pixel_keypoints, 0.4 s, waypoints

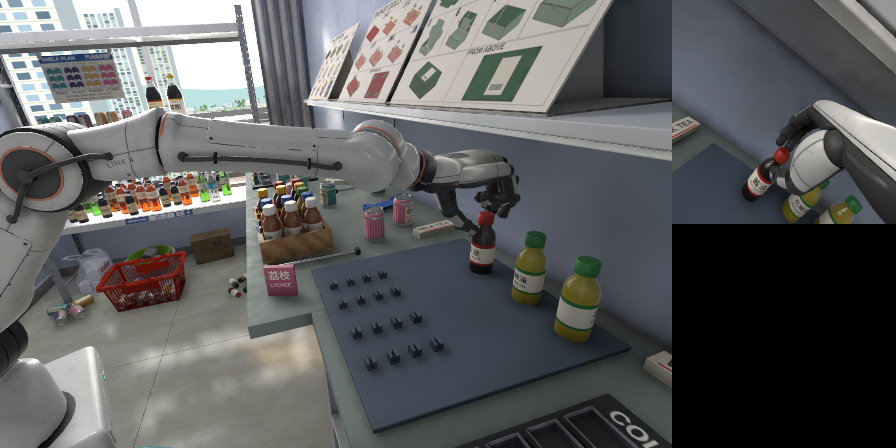R 285 -12 623, 54 69 48, 77 -63 5, 40, tips 21 35 176, 33 97 178, 8 97 178, -14 57 94, -30 55 84. Base. Camera 1219, -8 -92 -39

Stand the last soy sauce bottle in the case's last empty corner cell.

R624417500637501500656477499t500506500i500492500m500492500r500501499l500500500 B500500500
